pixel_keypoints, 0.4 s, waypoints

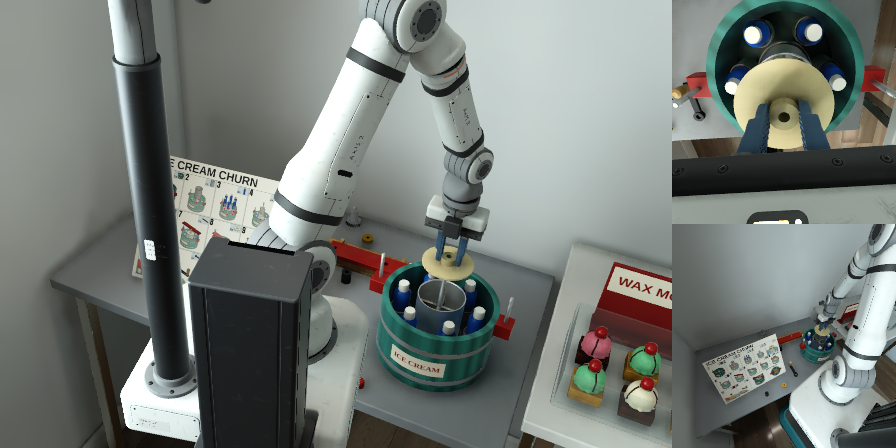R 225 65 1372, -6 80 60, 92 28 -29, 28. Base. Camera 1852, 6 -80 -59

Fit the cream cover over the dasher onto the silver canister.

R620483504600550503620560504 B500500500
